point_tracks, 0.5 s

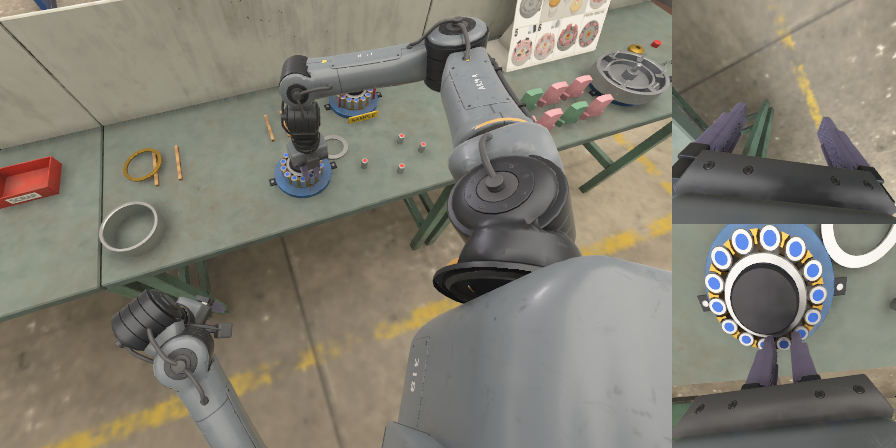R -72 -144 812, 0 44 90, 92 -35 17, 21. L -279 232 611, 0 44 90, -29 86 -42, 94. Base. Head -73 64. Camera 736, 0 -44 -90
0: (305.7, 143.6, 0.704)
1: (302.9, 174.8, 0.809)
2: (316.4, 170.2, 0.816)
10: (176.9, 324.8, 0.503)
11: (191.6, 359.5, 0.587)
12: (217.0, 305.2, 0.635)
base: (0.000, 0.000, 0.000)
head: (-1.281, 1.118)

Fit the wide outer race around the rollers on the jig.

0: (305.5, 141.7, 0.698)
1: (300.1, 174.2, 0.802)
2: (318.5, 167.9, 0.811)
10: (176.9, 324.7, 0.503)
11: (191.6, 359.4, 0.587)
12: (217.0, 305.1, 0.635)
